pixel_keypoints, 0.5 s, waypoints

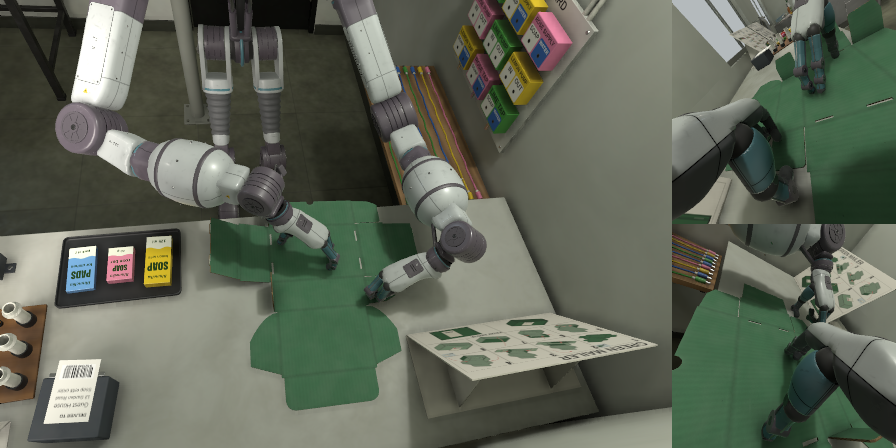R -76 69 1097, -13 51 85, 93 37 -8, 119, tips 21 -14 151, 30 129 154, 6 129 154. L 129 174 1094, -24 53 81, 86 -28 44, 31, tips 24 -23 135, 24 -94 137, 8 -54 93. Base. Camera 1005, 16 -49 -86

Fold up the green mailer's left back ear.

R474509511447527509492555513t503505501i500500500m500505501 L563570498552595497539604500t502499499i500501500m500500501 B500500500
